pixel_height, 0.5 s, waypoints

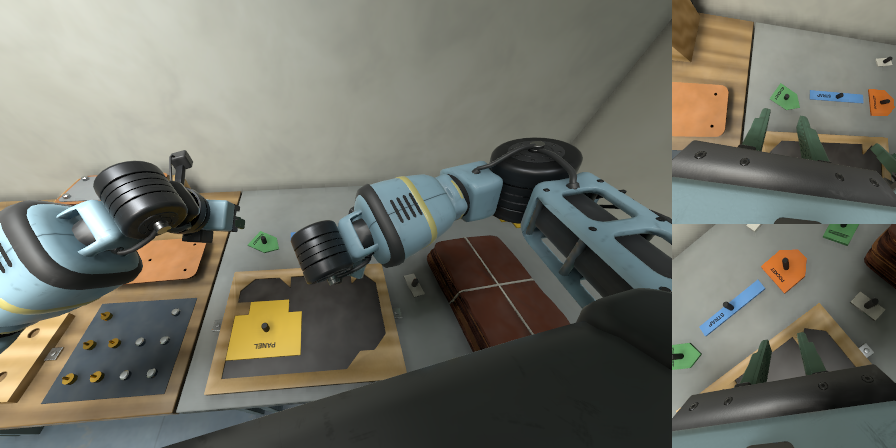R 20 444 294, 19 84 50, 93 0 -36, 38. L -224 361 328, 4 82 57, 100 0 -6, 38. Base. Head -14 48. Camera 542, 0 74 67, 100 0 0

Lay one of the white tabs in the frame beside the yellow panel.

R385232097491561506500 L289236157500538500501 B500500500 E500500
